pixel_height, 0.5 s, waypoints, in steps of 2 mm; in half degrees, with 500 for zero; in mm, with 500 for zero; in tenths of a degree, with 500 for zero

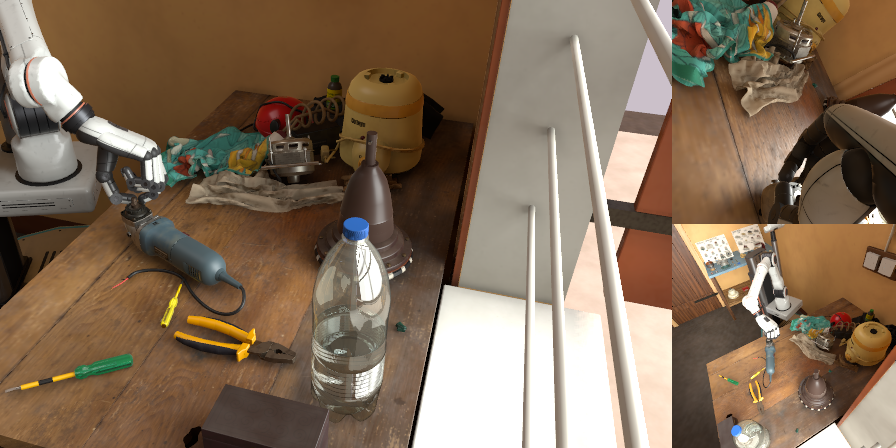R -377 687 1054, 8 96 -26, 95 1 33, 0, tips 24 56 155, 26 77 158, 9 62 105, -14 57 94, -30 56 84. Base. Camera 1511, 2 56 83, 100 -3 0

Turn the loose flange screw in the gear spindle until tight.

R137204412499561500500t501505497i501495497m500499491r500500493l501501493 B500500500
